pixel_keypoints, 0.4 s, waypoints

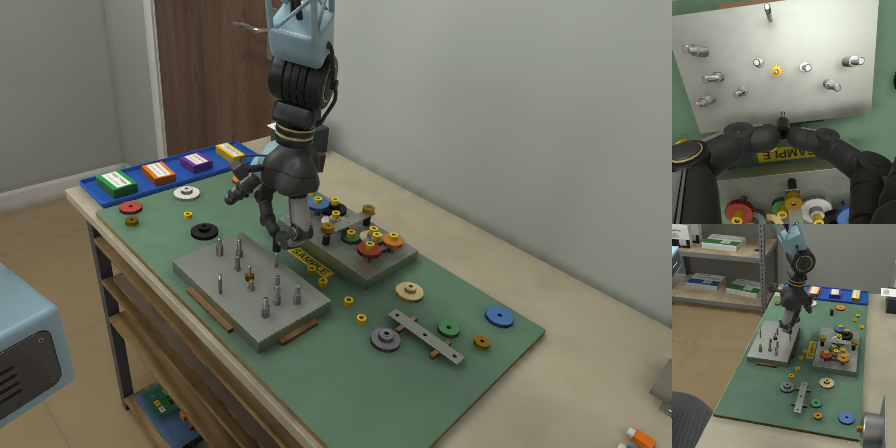R -101 23 866, -19 86 48, -56 -50 66, 6, tips 0 -17 158, 30 126 156, 0 13 160, -30 126 156. Camera 596, 10 -84 -54

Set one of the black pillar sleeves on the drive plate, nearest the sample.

R451432507444530509438521504t500505498i500500500m500493497r500500500
